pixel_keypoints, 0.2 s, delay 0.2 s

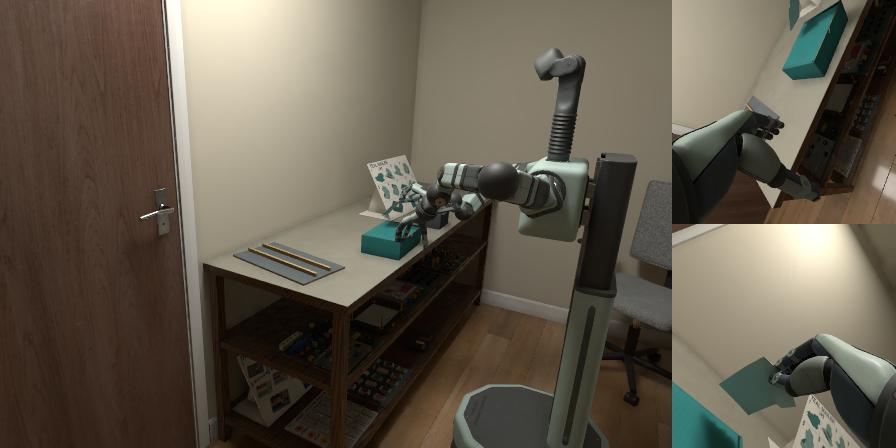R 267 -101 1849, -73 41 55, -47 -88 2, 0, tips 13 33 104, 18 42 105, 4 42 104, -10 40 102. L 243 59 1434, -1 96 29, 59 24 -77, 81, tips 12 11 103, 18 -89 104, 3 -89 105, -11 -90 102. Base. Camera 1413, 2 -96 -29

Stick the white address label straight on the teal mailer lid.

R583443483559467483557460483t500508498i499494497m500498499r500499499 L579471499588533500565520500t500500500i500501500m500500500r500500500 B500500500
